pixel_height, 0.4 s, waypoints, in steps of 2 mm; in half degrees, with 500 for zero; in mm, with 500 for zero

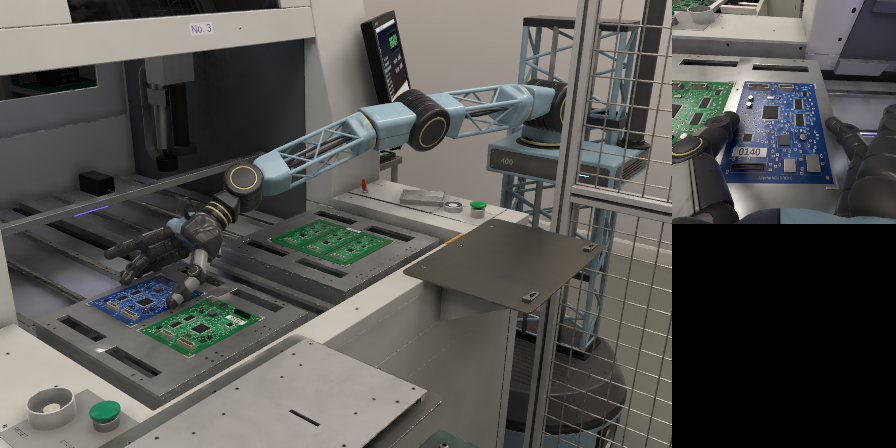R -347 576 1167, -56 49 -67, -76 0 65, 118, tips 0 -73 175, 30 125 157, 0 68 178, -30 123 159. Camera 1472, 0 36 93, 100 0 0

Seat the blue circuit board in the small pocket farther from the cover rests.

R151287446500500500498t500502501i500501500m500500500r500503497
